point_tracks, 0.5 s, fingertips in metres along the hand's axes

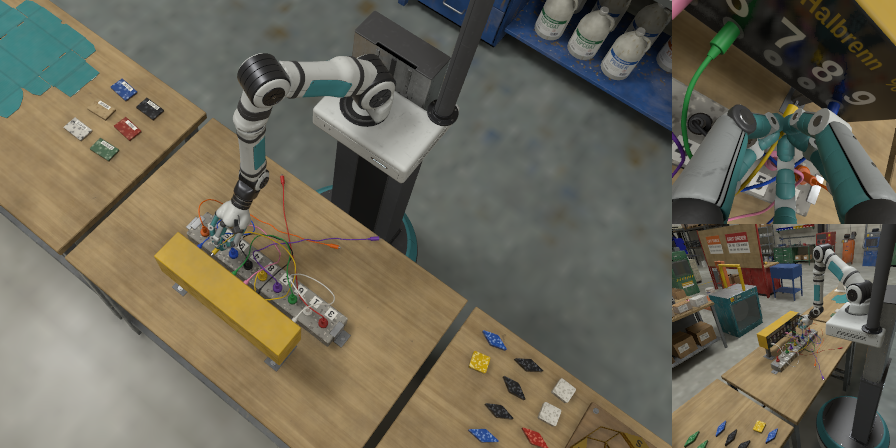R -348 61 1947, -45 79 41, -63 -61 48, 8, tips 0 -12 145, 9 -3 144, 6 9 144, -6 11 145, -11 -6 145. Base. Camera 1965, 6 -42 -90
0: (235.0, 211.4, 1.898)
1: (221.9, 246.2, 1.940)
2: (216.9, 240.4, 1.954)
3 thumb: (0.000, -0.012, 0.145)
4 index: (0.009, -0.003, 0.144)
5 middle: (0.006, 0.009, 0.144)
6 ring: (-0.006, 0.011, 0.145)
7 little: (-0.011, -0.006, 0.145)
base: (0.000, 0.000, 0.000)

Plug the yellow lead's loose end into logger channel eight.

0: (232.2, 213.9, 1.891)
1: (218.4, 247.9, 1.935)
2: (214.8, 243.8, 1.945)
3 thumb: (0.000, -0.008, 0.143)
4 index: (0.003, -0.001, 0.141)
5 middle: (0.003, 0.005, 0.141)
6 ring: (-0.003, 0.005, 0.141)
7 little: (-0.005, -0.002, 0.141)
